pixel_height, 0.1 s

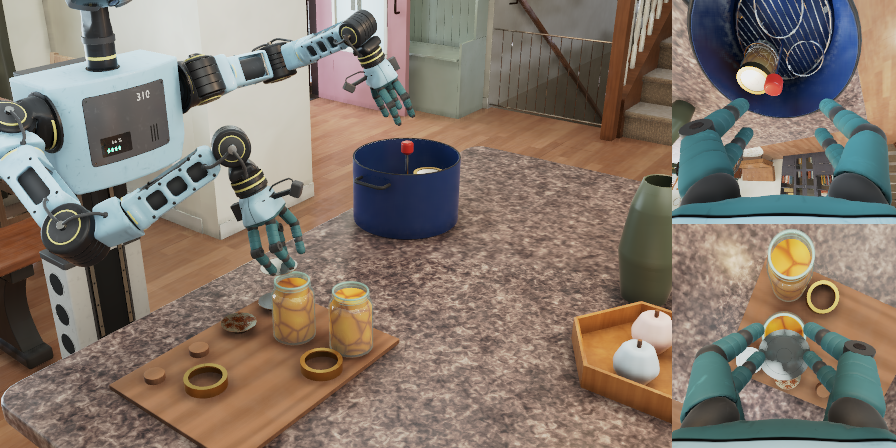R -103 634 1219, 39 92 -11, -28 0 -96, 40, tips 18 -28 131, 19 28 131, -19 31 131, -19 -30 131. L 135 539 1772, 42 91 4, -26 8 96, 73, tips 19 45 131, 19 -44 131, -19 -44 131, -19 45 131. Base. Camera 808, -1 42 91, 100 2 0

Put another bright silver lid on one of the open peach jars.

R296260167500500499501t500500500i500500500m500478494r500521494 L396111269500500500499t500500500r500500500 B500500500
